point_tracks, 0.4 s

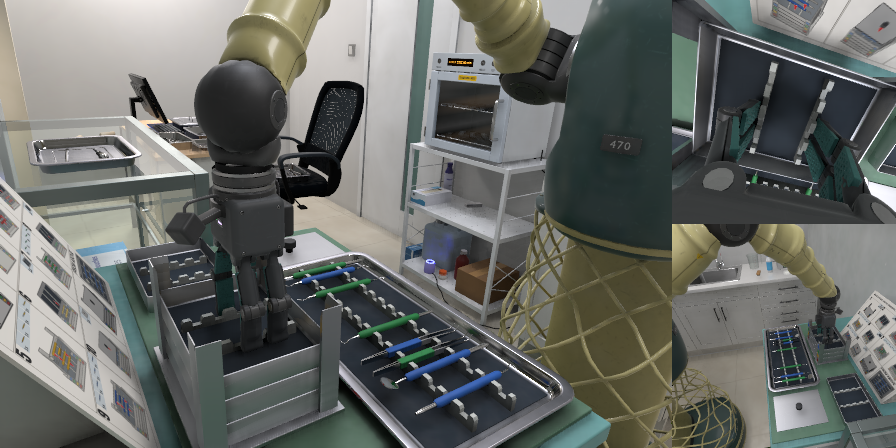R -98 104 521, -3 94 35, -53 -31 79, 70. Camera 375, 3 -94 -35
0: (244.8, 214.8, 0.480)
1: (265.2, 334.0, 0.486)
2: (235.1, 296.8, 0.557)

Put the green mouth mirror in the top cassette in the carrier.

0: (245.0, 210.9, 0.478)
1: (267.3, 333.1, 0.480)
2: (233.6, 291.9, 0.560)
